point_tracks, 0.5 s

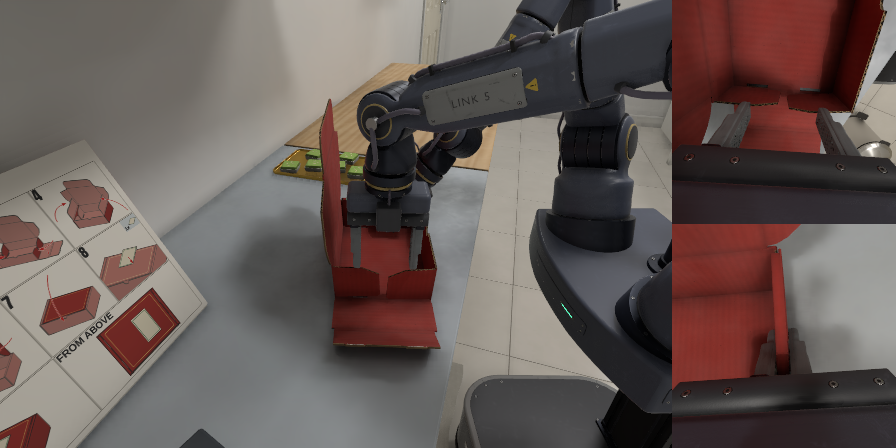R 85 -12 862, -61 65 45, 6 -53 85, 9. L 74 53 640, 2 85 53, 100 2 -7, 73. Base. Camera 468, -2 -85 -53
0: (417.2, 175.8, 0.808)
1: (376.6, 221.0, 0.850)
2: (376.3, 213.6, 0.875)
10: (387.3, 187.1, 0.576)
11: (414.9, 258.4, 0.637)
12: (353.2, 257.0, 0.643)
base: (0.000, 0.000, 0.000)

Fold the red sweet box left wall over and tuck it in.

0: (416.7, 181.3, 0.814)
1: (375.3, 224.8, 0.856)
2: (375.2, 217.6, 0.880)
10: (399.9, 194.9, 0.514)
11: (402.4, 267.1, 0.588)
12: (378.8, 275.2, 0.572)
